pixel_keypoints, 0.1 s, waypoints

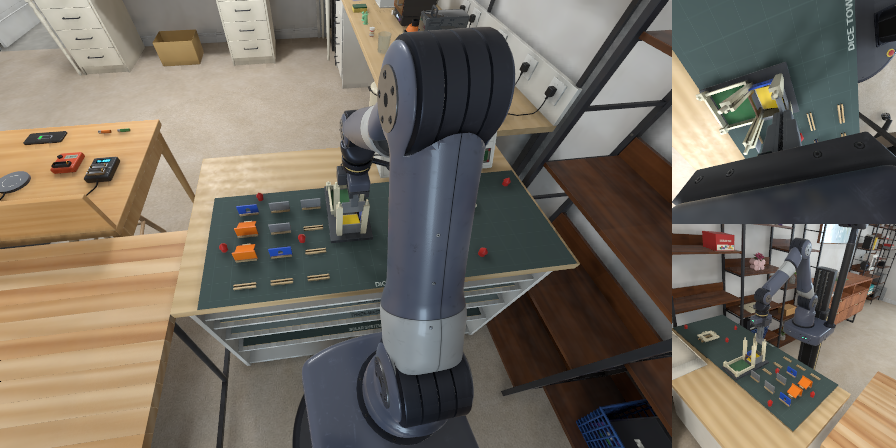R 47 -61 767, 0 59 81, 11 80 -59, 3. Base. Camera 747, 0 -60 -80

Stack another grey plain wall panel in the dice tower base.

R518436559515479548516485555 B500500501
